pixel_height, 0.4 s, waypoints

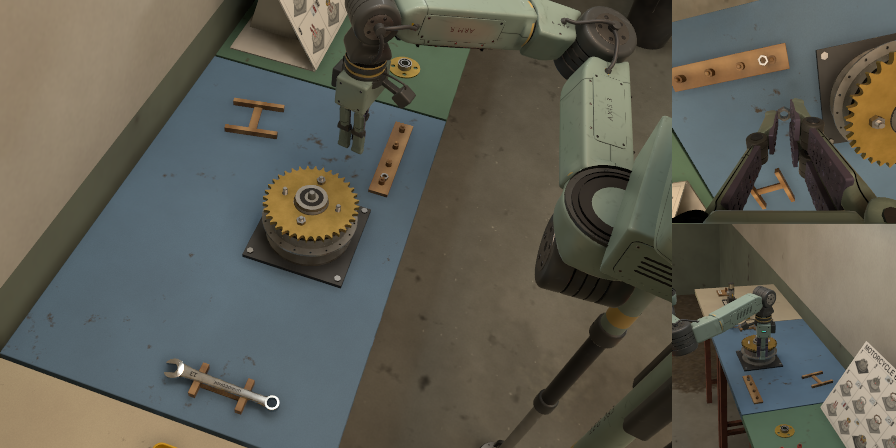R 96 795 808, 0 100 1, -50 1 -87, 12. Base. Camera 903, 6 79 61, 100 -8 0

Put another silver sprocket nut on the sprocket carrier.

R313152133500482500494 B500500500
